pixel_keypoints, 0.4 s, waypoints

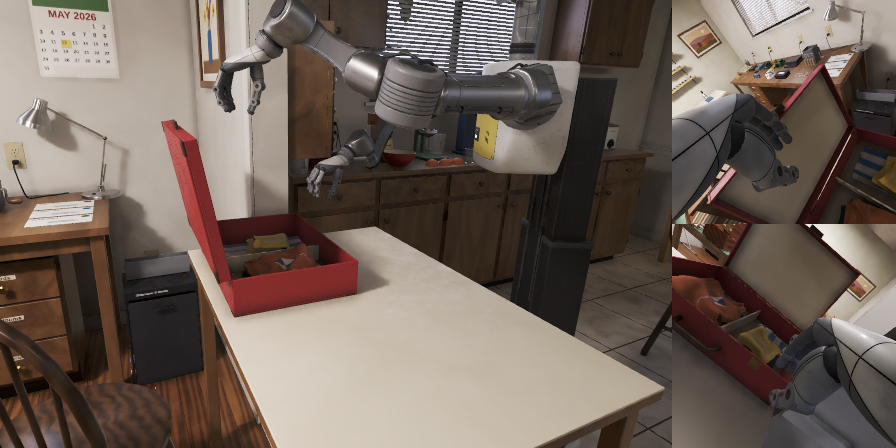R -45 -99 1500, -26 95 14, -79 -13 -60, 32, tips 15 27 134, 24 75 136, 7 75 135, -11 75 132. L -223 -276 1044, -12 89 44, 98 18 -9, 32, tips 15 -26 134, 25 -75 135, 6 -74 135, -12 -75 132. Base. Camera 522, 3 -95 -30

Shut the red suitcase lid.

R507414537503465533490459528t500500500m500501500 L370230503378312514355307496t500500500m500499500r500500500 B500500500
